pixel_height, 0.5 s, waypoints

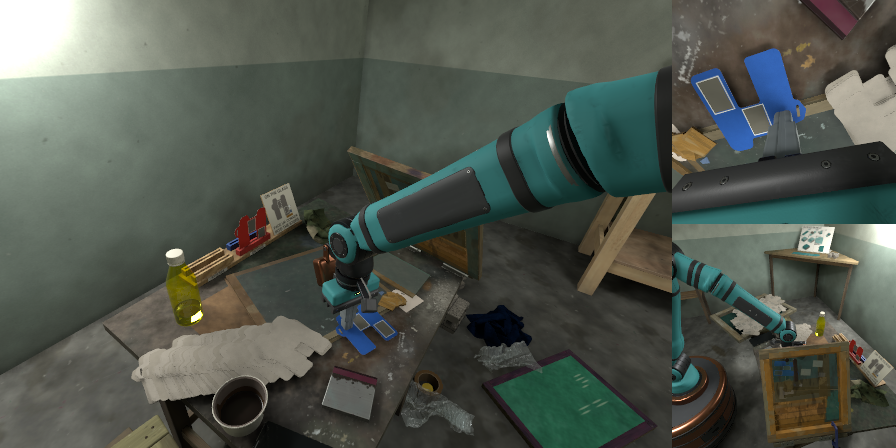R 57 550 498, 0 100 0, -85 0 -53, 0. Camera 569, 3 52 86, 100 -6 0

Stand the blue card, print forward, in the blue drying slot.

R348305033495494496579
